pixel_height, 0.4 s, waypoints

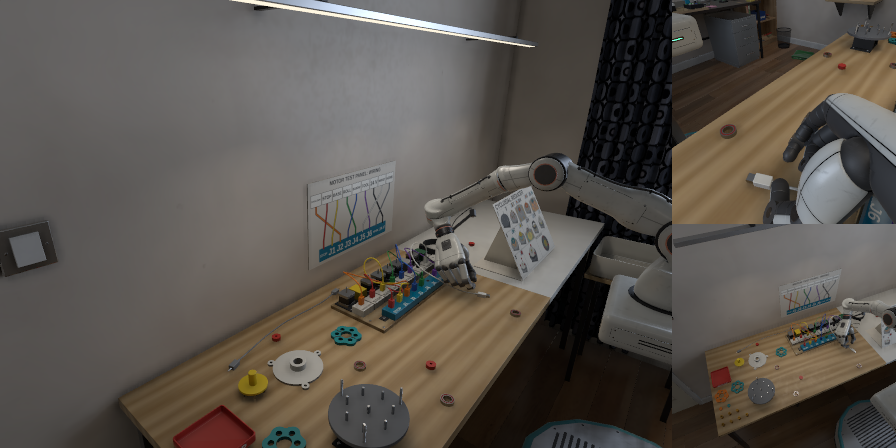R 477 678 1232, 52 83 -20, -37 1 -93, 13, tips 24 43 155, 25 91 157, 8 62 105, -14 57 94, -30 55 85. Base. Camera 717, 0 35 94, 100 -1 0

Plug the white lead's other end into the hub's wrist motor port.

R479288028500495502499t500499500i500499500m500500500r500500500l500500500 B500500500
